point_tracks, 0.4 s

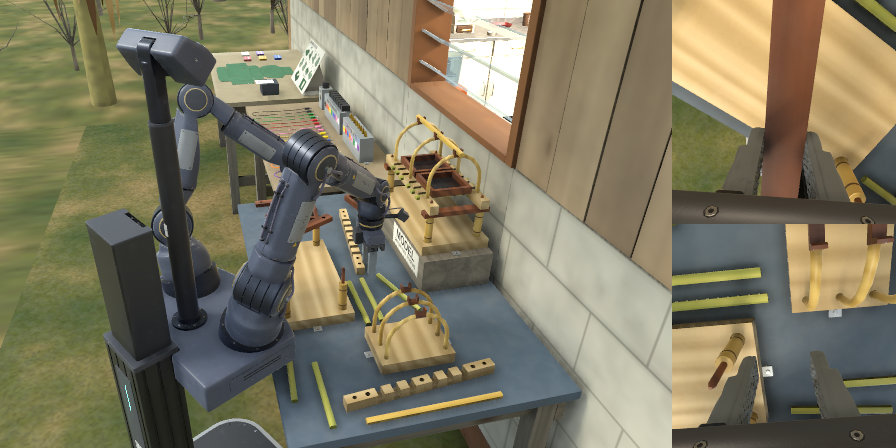R 89 109 1530, -1 87 50, 24 48 -84, 41. L -126 21 1714, -1 86 50, 68 37 -63, 29. Base. Camera 1093, 1 -87 -50
0: (369.6, 224.7, 1.470)
1: (364.6, 257.1, 1.555)
2: (371.1, 269.2, 1.504)
10: (292.3, 194.7, 1.654)
11: (298.6, 232.9, 1.698)
12: (288.4, 226.7, 1.730)
base: (0.000, 0.000, 0.000)

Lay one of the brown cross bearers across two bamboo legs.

10: (297.9, 211.3, 1.570)
11: (300.0, 249.6, 1.622)
12: (297.4, 246.1, 1.638)
